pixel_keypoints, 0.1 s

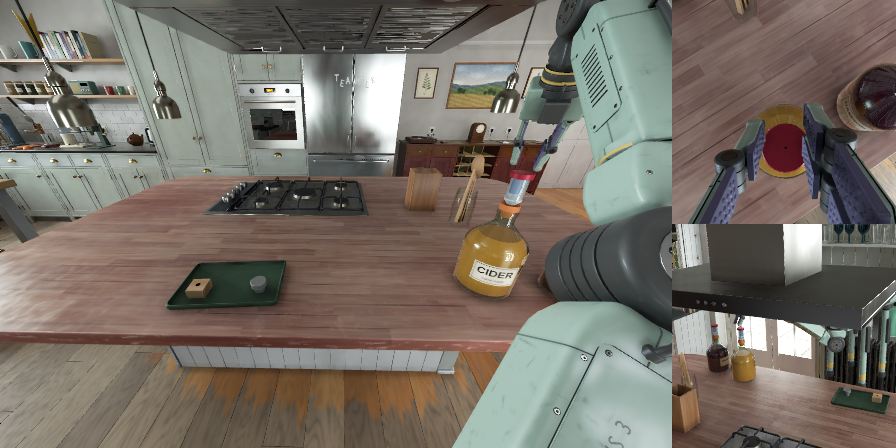R 409 -143 477, 25 61 75, 83 26 -50, 29. Base. Head 21 28. Camera 442, 0 -88 -47

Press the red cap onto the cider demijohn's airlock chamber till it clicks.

R715313508683397493695398523 B500500500 E499500
